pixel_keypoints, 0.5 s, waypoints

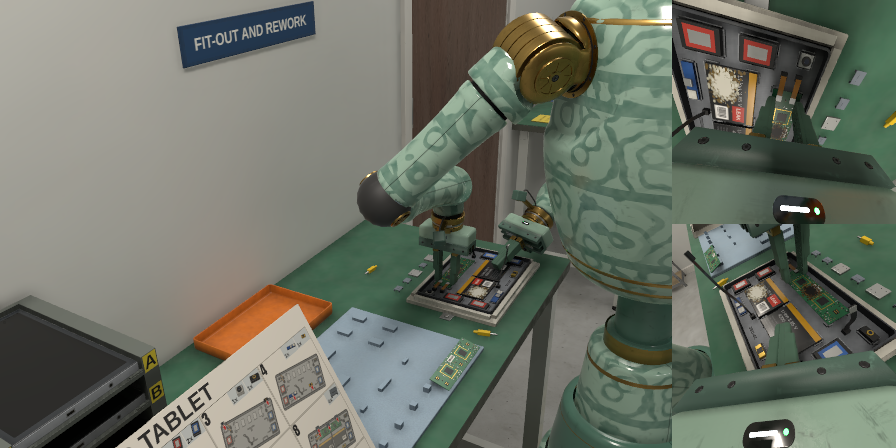R 363 87 1413, -69 68 -23, -56 -32 76, 0. L 239 114 1376, 5 90 43, -83 -20 51, 25. Base. Camera 717, -5 -91 -41

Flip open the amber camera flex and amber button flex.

R694504500665562501658557501 L607490487598564485613569489 B500500500
